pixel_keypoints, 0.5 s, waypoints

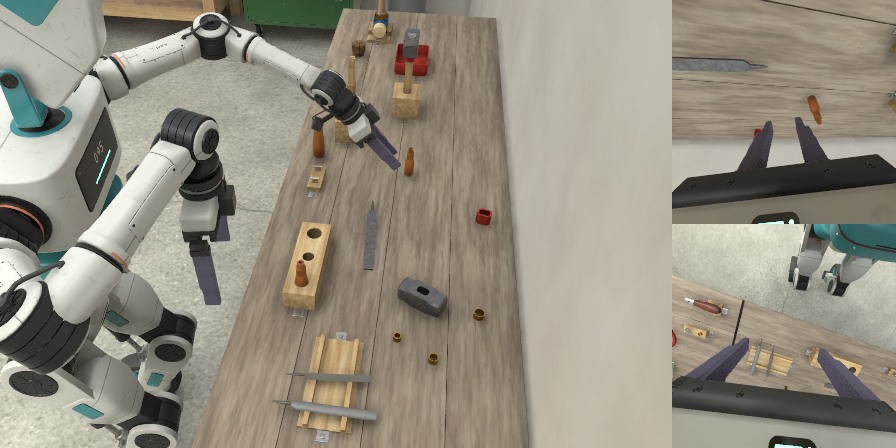R -194 67 982, 1 72 69, -3 -69 72, 128. L 140 -164 1480, 60 53 59, -11 -68 72, 42. Base. Camera 1813, 0 -72 -69

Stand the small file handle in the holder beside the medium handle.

R370479500 L540335554571361545575381547
